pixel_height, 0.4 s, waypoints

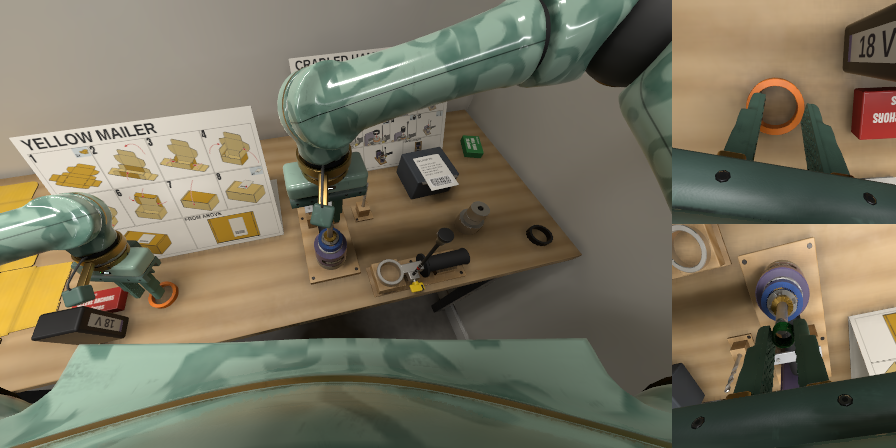R -14 364 233, 0 100 0, -97 1 -23, 18. L -392 507 138, 0 97 -25, -100 1 3, 33. Base. Camera 556, 0 86 51, 100 0 0

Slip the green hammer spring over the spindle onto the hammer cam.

R328216185499500500482 L147291049 B500500500
